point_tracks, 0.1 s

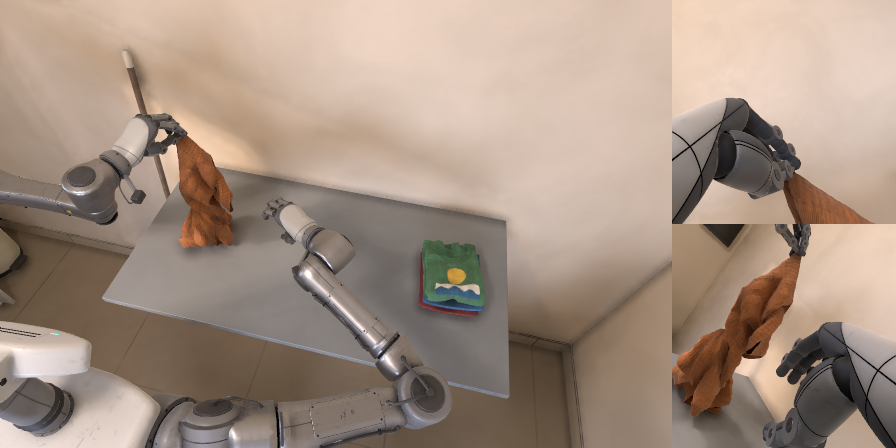R -157 6 1087, -42 12 90, -52 -85 -13, 53, tips 13 16 134, 25 85 135, 7 86 135, -11 86 131. L -372 -207 963, 38 -21 90, -28 90 33, 0, tips 20 -55 130, 27 -59 136, 6 -59 136, -11 -51 132. Base. Camera 1104, 1 -62 -79
0: (290.2, 219.3, 0.980)
1: (283.0, 236.8, 1.092)
2: (268.1, 213.4, 1.083)
3: (0.013, 0.016, 0.134)
4: (0.025, 0.085, 0.135)
5: (0.007, 0.086, 0.135)
6: (-0.011, 0.086, 0.131)
10: (134.4, 135.6, 0.855)
11: (175.7, 138.8, 0.966)
12: (177.0, 130.5, 0.959)
13: (0.020, -0.055, 0.130)
14: (0.027, -0.059, 0.136)
15: (0.006, -0.059, 0.136)
16: (-0.011, -0.051, 0.132)
base: (0.000, 0.000, 0.000)

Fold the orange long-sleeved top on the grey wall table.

0: (290.2, 219.3, 0.980)
1: (283.0, 236.9, 1.092)
2: (268.1, 213.4, 1.083)
3: (0.012, 0.016, 0.134)
6: (-0.011, 0.086, 0.132)
10: (134.0, 135.7, 0.854)
11: (175.3, 138.8, 0.966)
12: (176.6, 130.5, 0.959)
13: (0.022, -0.077, 0.117)
14: (0.021, -0.039, 0.126)
15: (0.006, -0.047, 0.130)
16: (-0.011, -0.052, 0.132)
